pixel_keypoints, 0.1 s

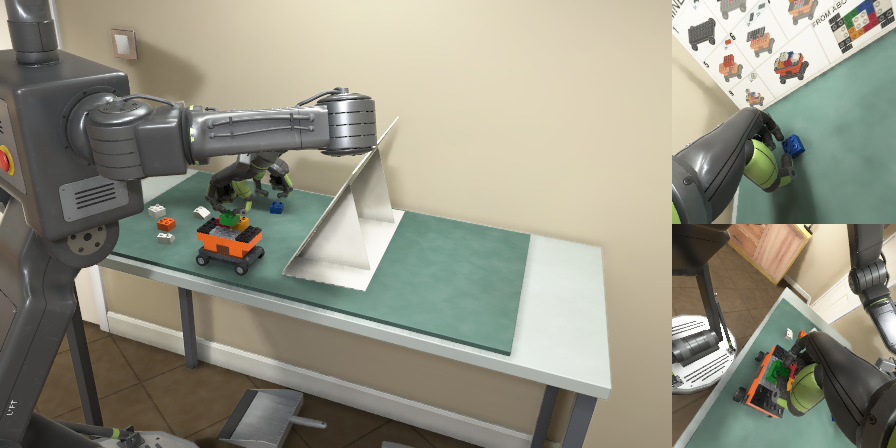R -228 -19 1238, -4 89 45, -93 -19 30, 7, tips 18 31 107, 18 62 108, 7 44 65, -10 42 58, -21 41 52. L -169 -70 1544, -4 89 45, -99 -10 11, 11, tips 17 -28 107, 17 -66 108, 6 -44 74, -9 -40 66, -21 -39 59. Base. Camera 693, 4 -89 -45

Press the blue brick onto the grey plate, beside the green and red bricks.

R393412503400490504391488502t500504499i501496498m500500500r500500500l500500500 L439404503435466502443467503t500499500i500500500m500500500r500500500l500500500 B500500500
